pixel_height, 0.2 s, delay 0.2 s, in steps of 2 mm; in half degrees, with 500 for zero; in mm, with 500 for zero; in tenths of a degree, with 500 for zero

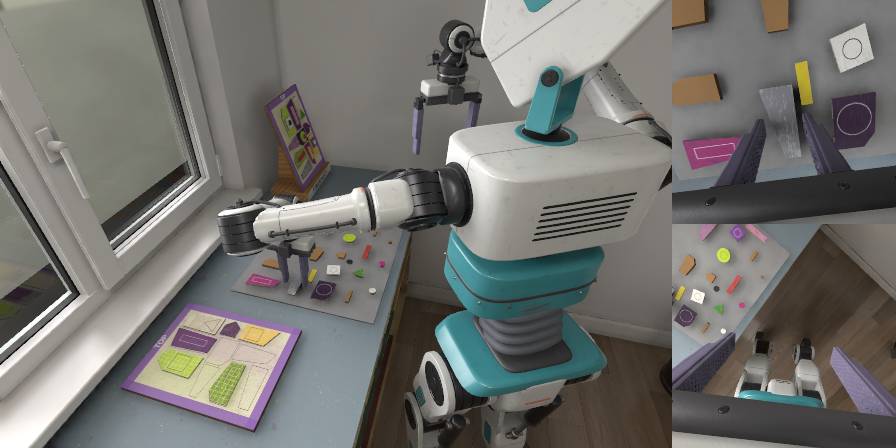R 259 439 935, 0 100 0, 98 0 20, 128. L -149 802 830, 0 100 0, 95 0 -32, 50. Base. Camera 1590, -2 59 81, 100 4 0

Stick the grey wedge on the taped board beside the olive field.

R441145576 L294279394500500500479 B500500500
